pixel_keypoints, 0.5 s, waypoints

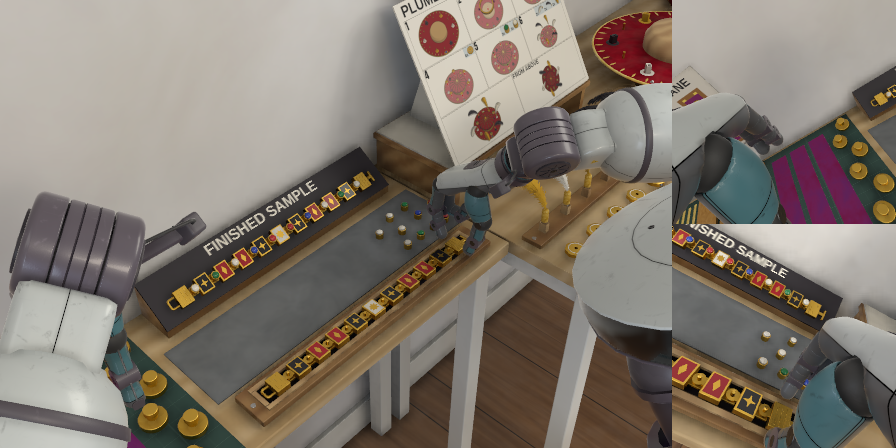R 199 21 1313, -3 81 58, -68 -45 58, 21, tips 21 29 153, 22 87 154, 9 54 91. L -251 134 808, 5 76 64, 73 42 -55, 119, tips 22 14 152, 30 -130 154, 6 -130 154. Base. Camera 1689, -5 -76 -64

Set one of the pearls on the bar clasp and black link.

R604382497602485495587462502t500500500i500500500m500500502 L224566500 B500500500
